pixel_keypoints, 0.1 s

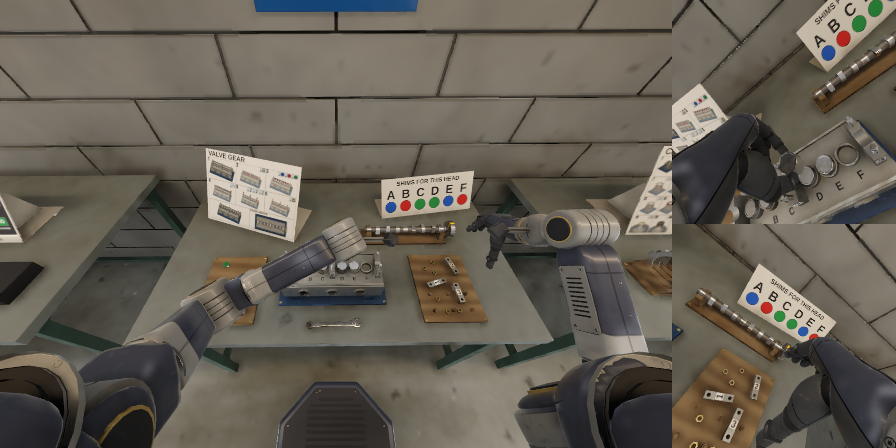R 390 57 606, 0 65 76, 0 -76 65, 96, tips 15 -12 123, 21 106 124, 4 106 125, -13 107 122, -28 104 102. L 29 81 659, 0 66 75, 1 75 -66, 14, tips 15 -28 124, 15 -67 125, 7 -46 63, -10 -42 56, -22 -42 51. Base. Head 0 49. Camera 742, 0 -66 -75

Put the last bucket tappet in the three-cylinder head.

R667485500 L527505524524547528523539514t501489497i502511497m500501501r500500500l501500500 B500500500
